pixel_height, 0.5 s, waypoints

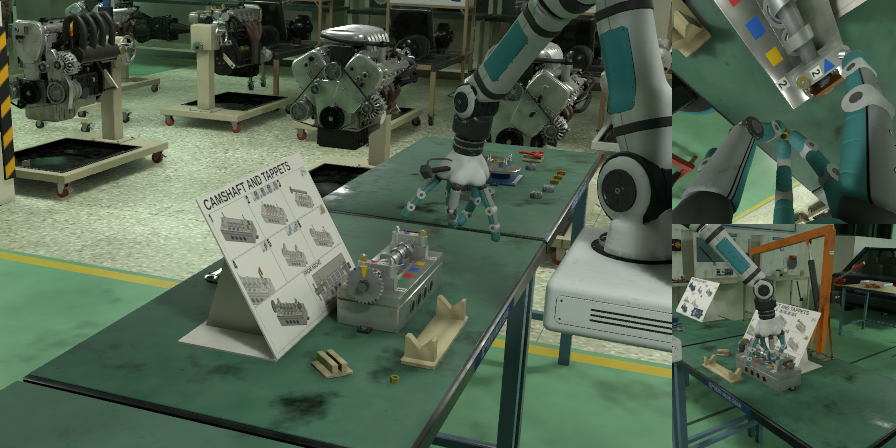R 255 526 1816, -9 99 13, 35 -9 93, 10, tips 0 -12 146, 95 -31 142, 7 11 146, -8 11 147, -91 -29 145. Base. Camera 674, 1 29 96, 100 -3 0

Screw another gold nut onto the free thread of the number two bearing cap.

R433207165520399488490t500509495i495502502m495493495r506492495l501500500 B500500500
